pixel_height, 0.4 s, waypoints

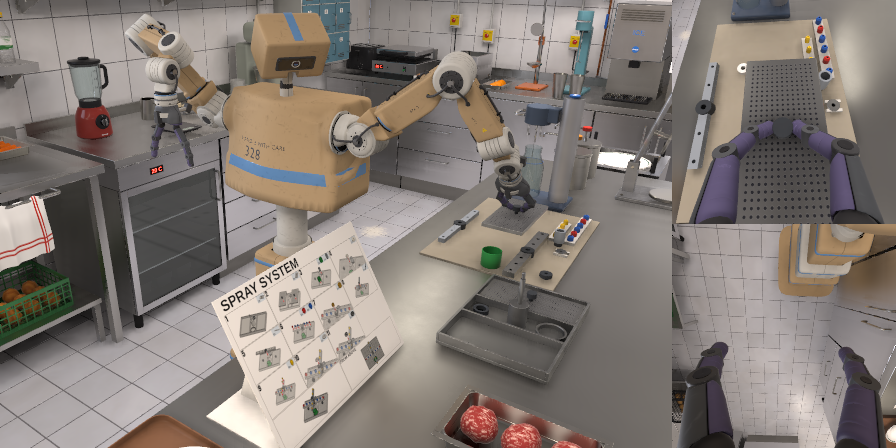R -452 485 1568, 0 100 0, 83 0 -56, 126, tips 0 -74 146, 0 74 147. L 525 619 1551, 37 77 53, 82 0 -57, 17, tips 0 16 145, 0 -18 146. Base. Camera 774, 0 40 92, 100 -1 0

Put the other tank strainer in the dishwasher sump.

R171156289500500500500 L545210191500500500485t500475487i500538478 B500500500
